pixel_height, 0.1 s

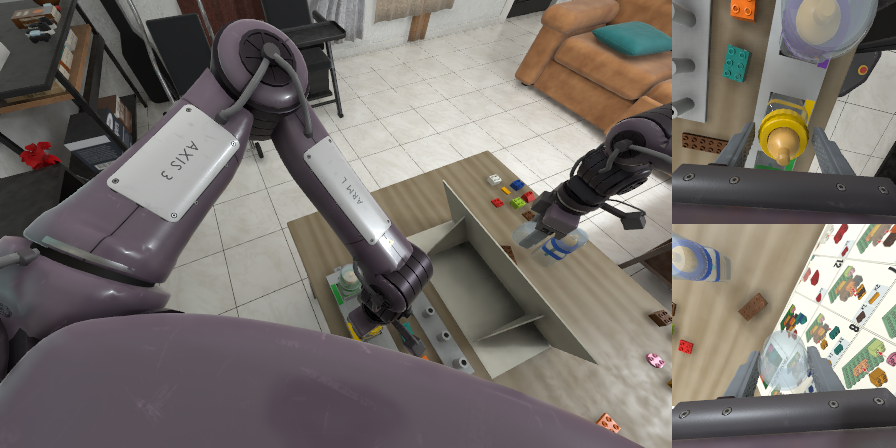R 456 512 298, 0 100 0, -60 0 -80, 53. L 79 610 121, 0 100 1, -84 0 -54, 66. Base. Head 14 57. Camera 718, 0 84 54, 100 0 0

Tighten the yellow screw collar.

R529233206500500500498 L370320108500501500509 B500500500
